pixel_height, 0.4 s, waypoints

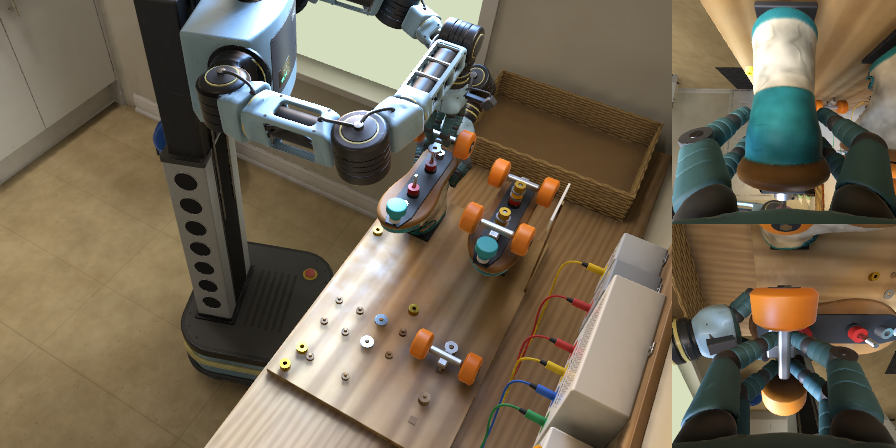R 237 843 994, 0 100 0, -50 0 -87, 7, tips 19 -11 130, 19 12 131, -19 12 131, -19 -11 131. L 244 962 1005, -42 57 -70, 86 0 -51, 66, tips 19 41 131, 19 -41 131, -19 -42 131, -19 42 131. Base. Camera 1118, 2 75 66, 100 -2 0

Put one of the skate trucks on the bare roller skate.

R440136268500501500493t500522488i500464475m499462473r500537474 L435172155500500500485t500471494i501543487m501543487r501457488 B500500500
